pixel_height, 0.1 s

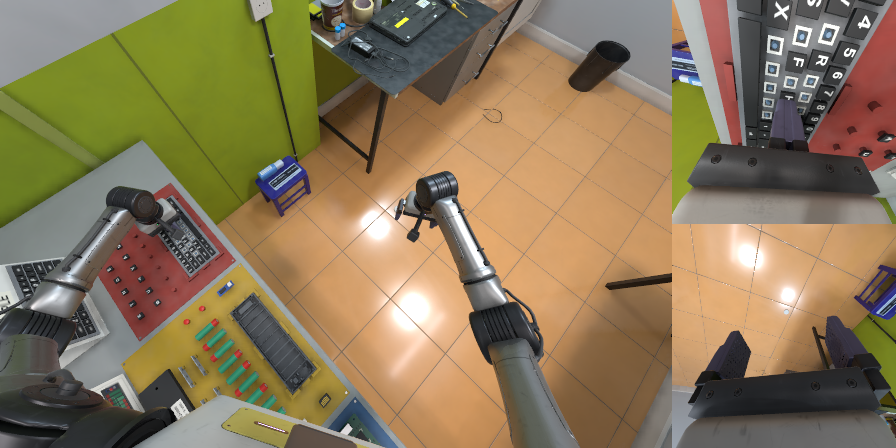R 238 716 299, 0 100 0, -97 0 26, 94. L -507 751 282, 0 100 0, -72 0 -69, 0. Camera 774, 0 93 36, 100 0 0

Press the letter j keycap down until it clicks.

R415216058 L174227010500500500501
